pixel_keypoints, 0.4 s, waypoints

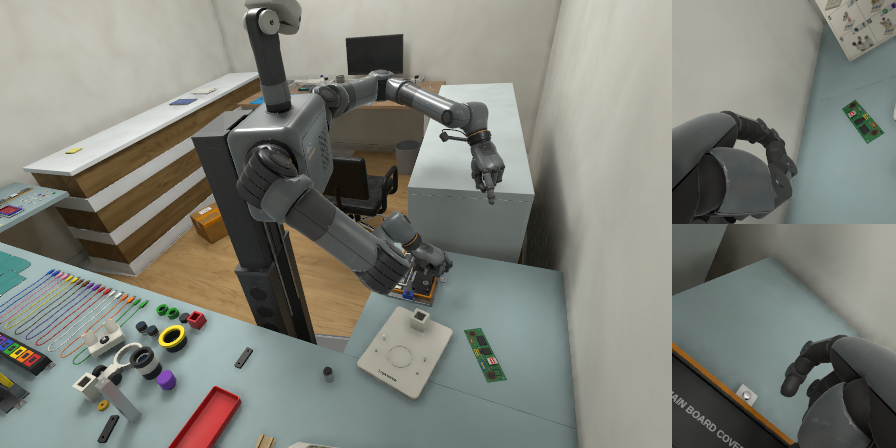R 311 159 1130, 13 80 59, 93 10 -34, 29, tips 17 15 110, 27 77 110, 6 43 73, -13 40 65. L 433 -98 1015, 19 83 52, -18 -50 85, 0, tips 35 -77 94, 30 -110 121, 6 -40 64, -13 -37 59. Base. Camera 877, -12 -81 -58

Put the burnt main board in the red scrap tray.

R604543462597586459607586470t500515497i499487498m500500502r500500502 L647391500t500500500i500500500m500500500r500500500
